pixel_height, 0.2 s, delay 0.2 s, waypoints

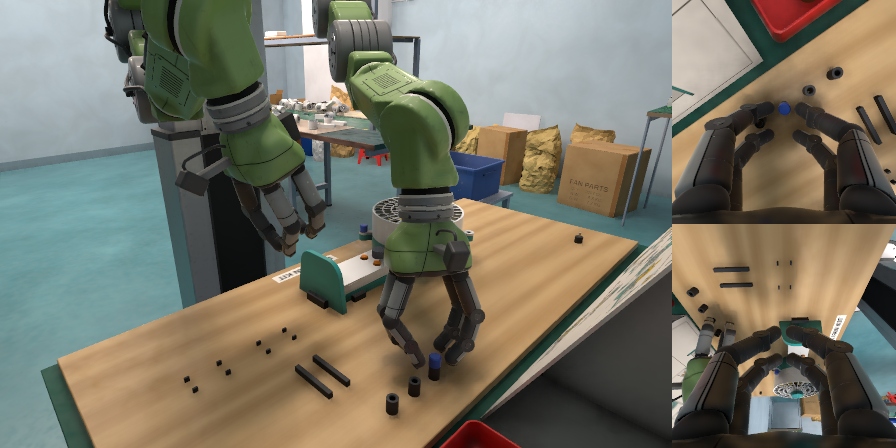R -54 198 469, 26 94 23, -67 0 74, 4, tips 18 -10 147, 18 10 147, -18 10 147, -18 -10 147. L 103 313 400, 4 97 -26, -99 0 -13, 22, tips 19 19 146, 18 -19 147, -18 -19 147, -18 18 146. Base. Camera 351, -1 37 93, 100 2 0

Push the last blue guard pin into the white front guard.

R292233154500500500501t500499501i500500500m500500500r500500500 L429347037500500500491t500496500i500505500m500505500r500496500 B500500500
